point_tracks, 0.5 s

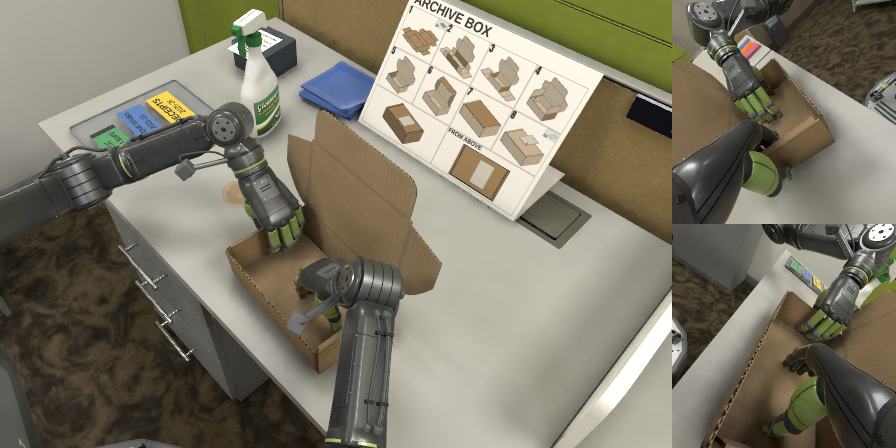R -26 145 883, -1 65 76, -56 -64 53, 80, tips 15 -2 124, 20 94 125, 4 92 124, -13 95 122, -28 95 107. L -119 32 964, -1 64 76, -64 -59 49, 5, tips 16 -41 120, 21 -60 123, 4 -61 123, -13 -62 122, -28 -64 109. Base. Camera 781, 1 -65 -76
0: (317.7, 268.2, 0.792)
1: (335.8, 332.7, 0.857)
2: (303.2, 289.2, 0.910)
3: (0.015, -0.002, 0.124)
4: (0.020, 0.094, 0.125)
5: (0.004, 0.092, 0.124)
6: (-0.013, 0.095, 0.122)
7: (-0.028, 0.095, 0.107)
10: (262.8, 195.5, 0.873)
11: (264.9, 236.7, 0.971)
12: (273.0, 245.1, 0.958)
13: (0.016, -0.041, 0.120)
14: (0.021, -0.060, 0.123)
15: (0.004, -0.061, 0.123)
16: (-0.013, -0.062, 0.122)
17: (-0.028, -0.064, 0.109)
base: (0.000, 0.000, 0.000)

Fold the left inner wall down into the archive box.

0: (317.9, 265.3, 0.789)
1: (336.4, 331.6, 0.851)
2: (303.7, 289.2, 0.905)
3: (0.015, 0.000, 0.124)
4: (0.021, 0.092, 0.126)
5: (0.004, 0.094, 0.125)
7: (-0.027, 0.095, 0.107)
10: (264.2, 198.6, 0.878)
11: (266.6, 240.3, 0.974)
12: (273.0, 247.0, 0.964)
13: (0.018, -0.063, 0.112)
14: (0.020, -0.044, 0.119)
15: (0.004, -0.054, 0.122)
16: (-0.012, -0.055, 0.120)
17: (-0.028, -0.060, 0.109)
